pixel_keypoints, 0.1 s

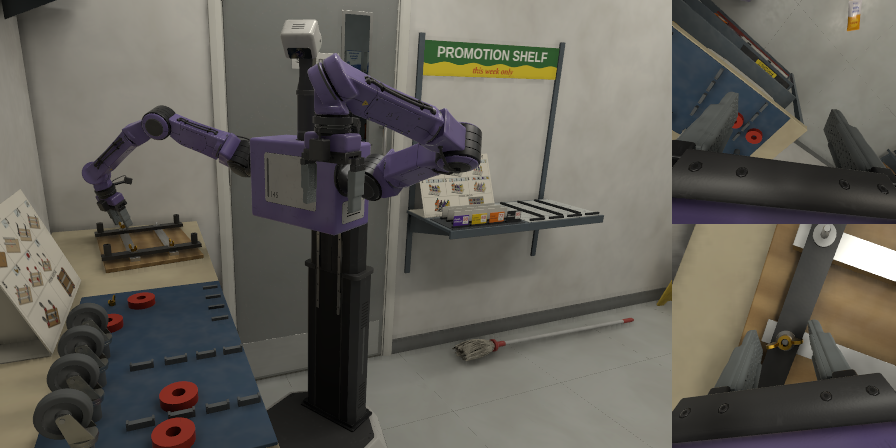R -794 -8 1739, 18 80 57, 86 15 -48, 52. L -8 -43 858, -2 96 27, 79 18 -58, 94. Base. Camera 550, 2 -96 -27

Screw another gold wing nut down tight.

R279450511281493499293498498 L495365501520470501471457501 B500500500
